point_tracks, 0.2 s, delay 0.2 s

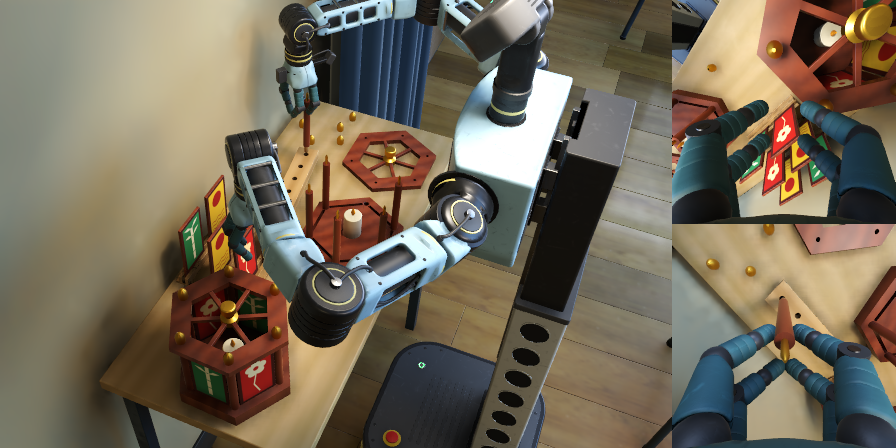R -84 -265 1765, -2 68 73, 51 64 -58, 11, tips 19 -13 131, 19 14 132, -19 8 129, -19 -7 129. L -143 36 1389, -2 68 73, -93 25 -26, 27, tips 18 22 131, 19 -22 131, -19 -22 131, -19 22 131. Base. Camera 1285, 2 -68 -73
0: (297.6, 63.7, 1.677)
1: (294.9, 103.6, 1.774)
2: (301.5, 111.1, 1.756)
3: (0.019, -0.013, 0.131)
4: (0.019, 0.014, 0.132)
5: (-0.019, 0.008, 0.129)
6: (-0.019, -0.007, 0.129)
10: (252.1, 195.8, 1.301)
11: (243.2, 246.4, 1.383)
12: (268.4, 239.8, 1.395)
13: (0.018, 0.022, 0.131)
14: (0.019, -0.022, 0.131)
15: (-0.019, -0.022, 0.131)
16: (-0.019, 0.022, 0.131)
base: (0.000, 0.000, 0.000)

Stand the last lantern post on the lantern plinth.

0: (322.8, 69.4, 1.608)
1: (320.0, 112.0, 1.702)
2: (324.6, 117.0, 1.690)
3: (0.019, -0.006, 0.128)
4: (0.019, 0.002, 0.127)
5: (-0.019, 0.004, 0.127)
6: (-0.019, -0.003, 0.127)
10: (252.0, 196.0, 1.301)
11: (243.0, 246.5, 1.382)
12: (268.5, 239.8, 1.395)
13: (0.019, 0.022, 0.131)
